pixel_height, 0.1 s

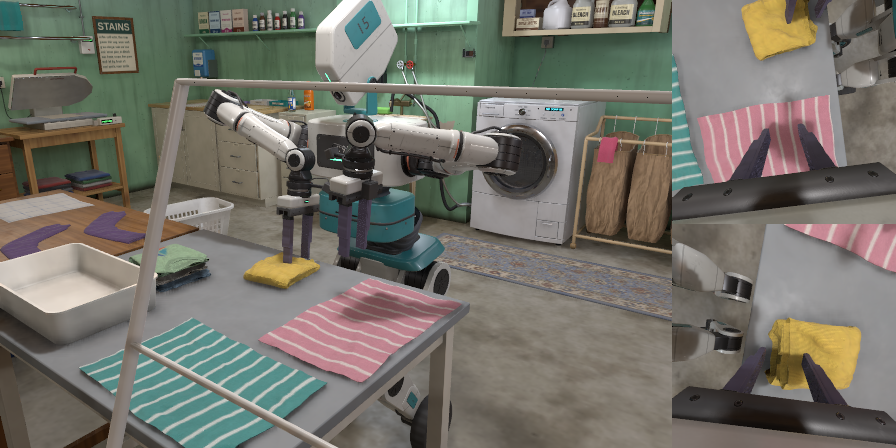R -113 521 1374, -7 99 -12, -54 -13 -83, 67. L 32 412 1141, -6 100 6, 64 0 77, 51. Base. Camera 553, 0 30 95, 100 1 0

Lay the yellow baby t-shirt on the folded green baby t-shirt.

R296257027500500500500 L352246140 B500500500
